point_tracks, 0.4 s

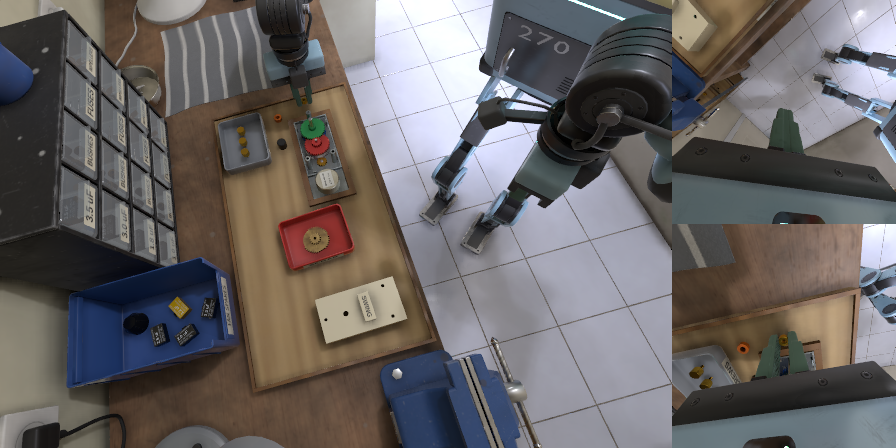R -73 -282 753, 9 35 93, 96 -27 1, 13. L 259 -46 470, 9 35 93, 58 -78 23, 0. Base. Camera 1532, -9 -34 -93
0: (291.4, 53.2, 0.641)
1: (295.5, 99.3, 0.753)
2: (309.6, 95.4, 0.753)
10: (566.7, 140.1, 0.358)
11: (522.9, 184.5, 0.472)
12: (516.4, 195.2, 0.468)
base: (0.000, 0.000, 0.000)

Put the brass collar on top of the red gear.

0: (289.7, 44.3, 0.575)
1: (295.3, 96.0, 0.687)
2: (309.1, 92.2, 0.687)
10: (567.0, 140.0, 0.358)
11: (523.1, 184.4, 0.472)
12: (516.6, 195.2, 0.467)
